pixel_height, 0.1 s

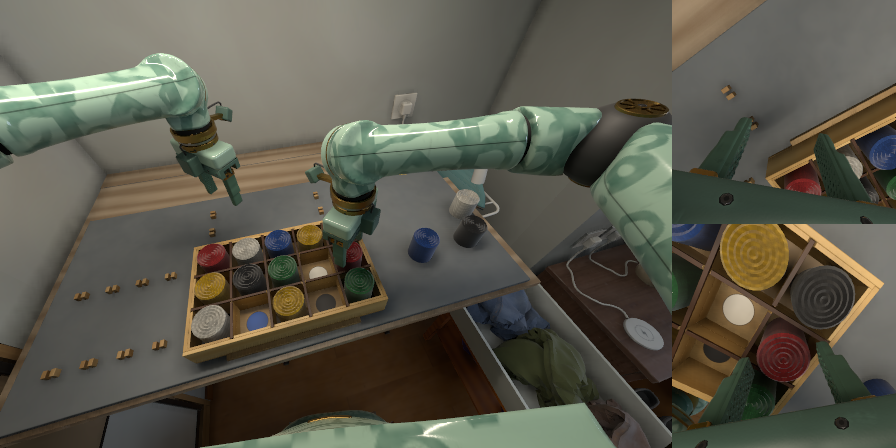R 26 399 281, 0 100 -1, 49 1 87, 63. L -239 360 393, 0 100 0, 87 0 -49, 63. Base. Camera 492, 0 76 65, 100 0 0

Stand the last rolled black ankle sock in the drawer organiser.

R363236111 L222192131 B500500500
